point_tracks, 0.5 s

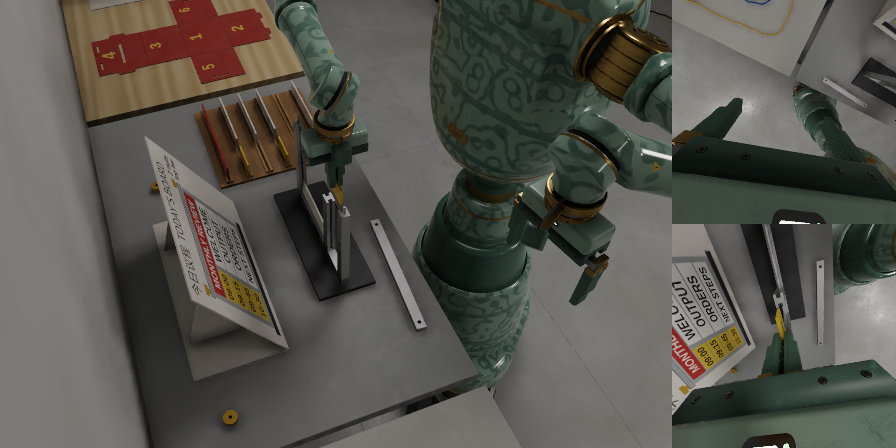R -2 -84 1220, 0 64 77, 93 -28 22, 3. L 284 55 885, 0 64 76, -55 -64 54, 110. Base. Camera 1155, 0 -64 -77
0: (333.5, 130.1, 1.128)
1: (328.2, 179.8, 1.218)
2: (339.7, 176.6, 1.223)
10: (569.0, 204.4, 0.793)
11: (511.6, 232.4, 0.920)
12: (580.8, 297.1, 0.850)
base: (0.000, 0.000, 0.000)

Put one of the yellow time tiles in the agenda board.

0: (334.7, 139.5, 1.140)
1: (330.0, 188.2, 1.230)
2: (340.0, 185.4, 1.234)
